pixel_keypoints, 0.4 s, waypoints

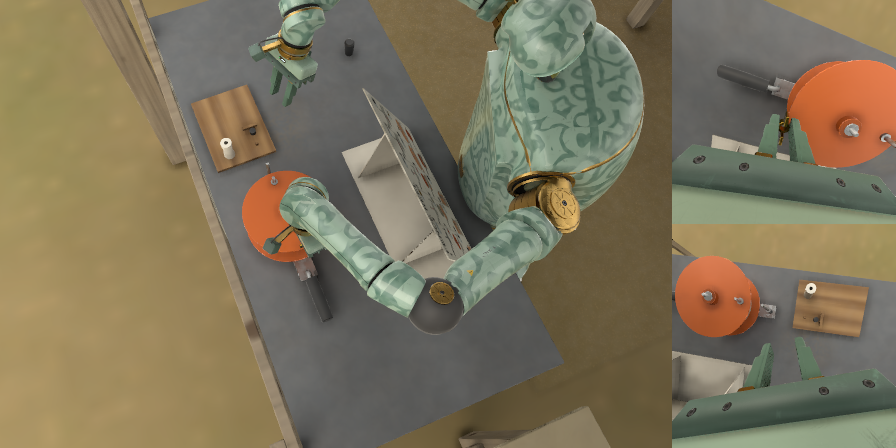R -120 -283 1204, -27 55 79, -69 -68 24, 31. L -60 40 1177, -2 37 93, -47 -82 32, 15. Base. Camera 1276, 2 -36 -93

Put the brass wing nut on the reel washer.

R456240500 L455434519457463516459476519 B500500500
